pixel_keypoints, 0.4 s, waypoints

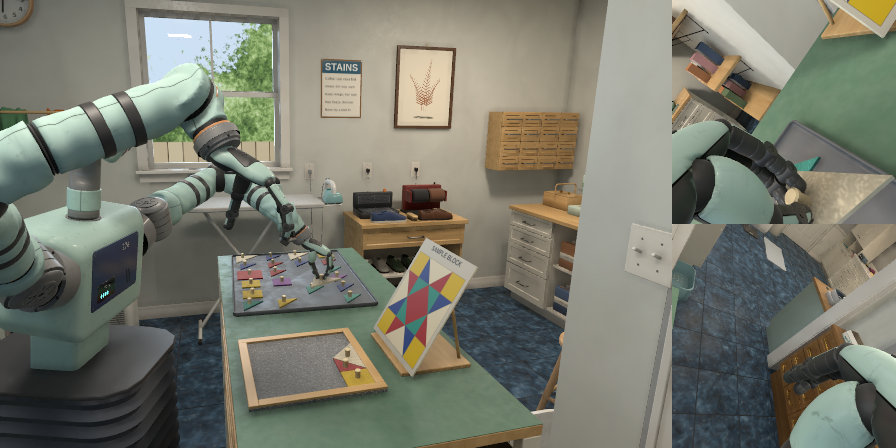R -110 4 673, -1 97 23, 91 10 -40, 81, tips 13 -10 103, 18 89 104, 3 90 105. L -43 150 1404, 2 97 23, -100 2 1, 5, tips 13 -30 104, 20 -49 105, 5 -46 105. Base. Camera 1447, 1 -97 -23

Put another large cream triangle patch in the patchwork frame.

R419375500t500500500 L487532416486596417492596416t500499499i500501499m500501500 B500500500
